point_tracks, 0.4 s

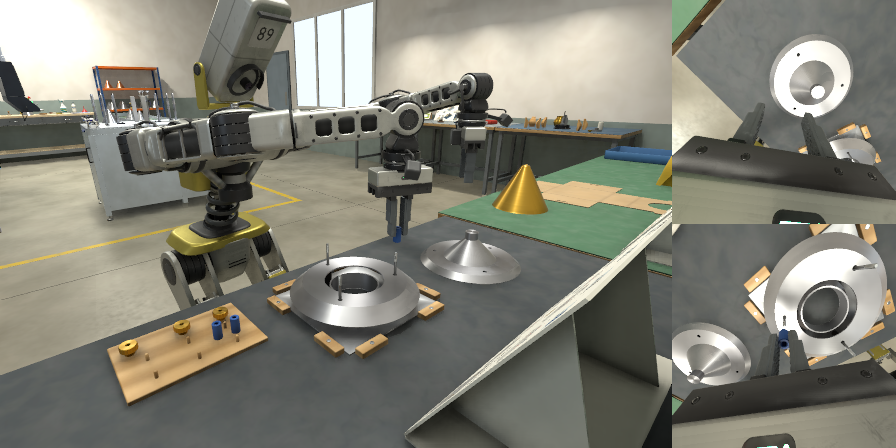R 120 10 721, 1 94 33, -96 11 -27, 14. L 327 -122 929, 2 94 33, -14 33 -93, 53. Base. Camera 1224, -1 -94 -34
0: (399.5, 166.9, 0.681)
1: (404.5, 227.0, 0.726)
2: (388.6, 228.9, 0.717)
10: (470.2, 125.2, 0.889)
11: (468.0, 177.5, 0.895)
12: (462.4, 171.4, 0.962)
base: (0.000, 0.000, 0.000)

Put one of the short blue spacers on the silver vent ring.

0: (398.7, 180.0, 0.688)
1: (400.6, 239.1, 0.731)
2: (391.1, 240.3, 0.725)
